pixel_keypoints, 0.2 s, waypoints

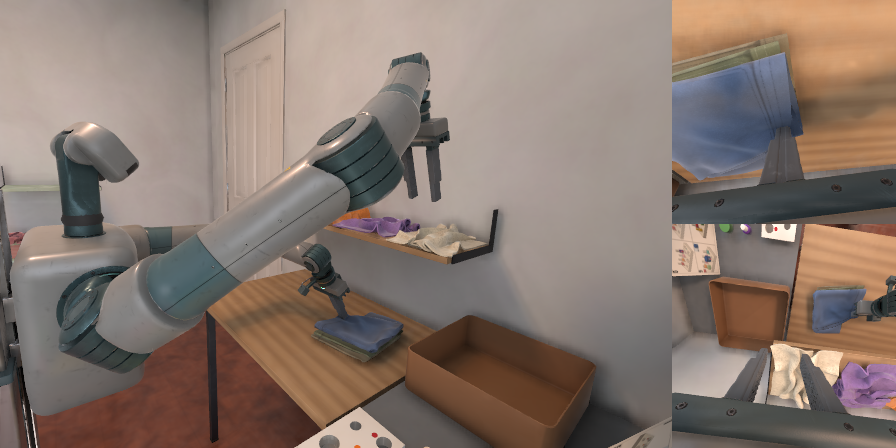R 205 -70 759, 22 89 39, -64 -17 75, 52. L 24 311 1123, 32 80 51, -70 -16 69, 0. Base. Camera 564, 4 -98 -19

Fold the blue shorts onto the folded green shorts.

R580378501600456501574451501 L495597499 B500500500
